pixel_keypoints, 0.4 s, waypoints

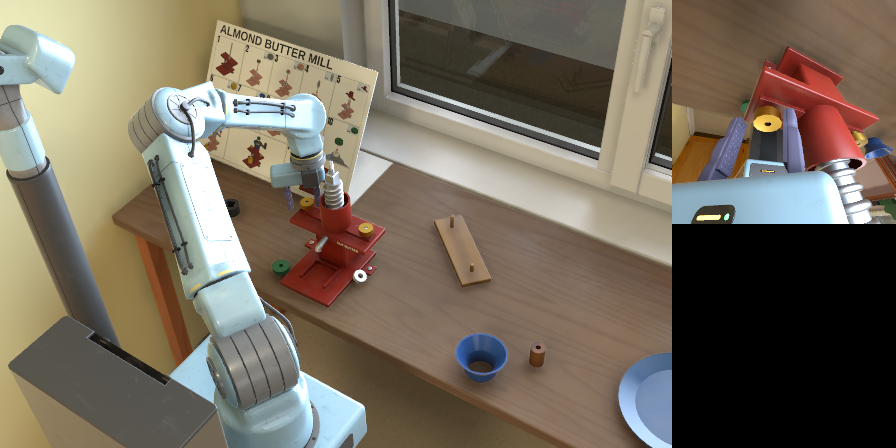R -43 -48 1765, 13 80 59, 99 -14 -3, 45. Camera 1295, -7 -73 -68

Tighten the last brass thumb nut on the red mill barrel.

R461387501465471495484443515
